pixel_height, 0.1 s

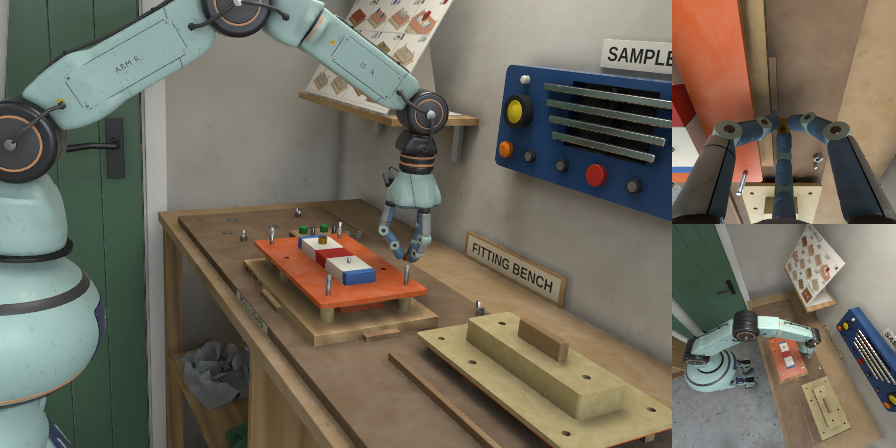R 152 379 1113, 0 100 0, 100 0 -8, 10, tips 0 -13 146, 11 7 145, -12 7 145. Base. Camera 475, 2 29 96, 100 -6 0

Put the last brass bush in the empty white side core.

R382245117500500501490t500509495i490493494m512493493 B500500500
